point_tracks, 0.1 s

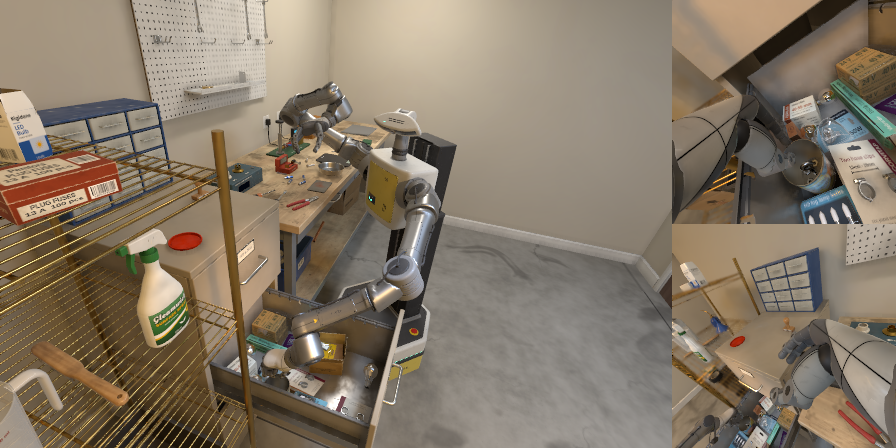R -110 -282 1213, -11 93 -35, -99 -9 5, 49, tips 13 18 134, 25 83 136, 7 84 135, -11 84 131. L -197 497 1088, -10 82 56, 96 23 -17, 7, tips 16 -34 134, 17 -66 135, 7 -47 80, -11 -44 71. Camera 1578, 6 -87 -49
0: (309.8, 120.4, 1.255)
1: (314.7, 147.8, 1.211)
2: (296.3, 146.2, 1.215)
3: (0.013, 0.018, 0.134)
4: (0.025, 0.083, 0.136)
5: (0.007, 0.084, 0.135)
6: (-0.011, 0.084, 0.131)
10: (275.7, 350.7, 1.020)
11: (279.6, 373.5, 1.086)
12: (272.3, 371.1, 1.090)
13: (0.016, -0.034, 0.134)
14: (0.017, -0.066, 0.135)
15: (0.007, -0.047, 0.080)
16: (-0.011, -0.044, 0.071)

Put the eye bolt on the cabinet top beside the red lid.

0: (309.7, 122.1, 1.258)
1: (314.8, 149.4, 1.215)
2: (296.3, 147.9, 1.218)
5: (0.006, 0.084, 0.135)
10: (275.7, 352.0, 1.023)
11: (279.7, 374.7, 1.088)
12: (272.2, 372.2, 1.093)
14: (0.017, -0.067, 0.135)
15: (0.007, -0.047, 0.081)
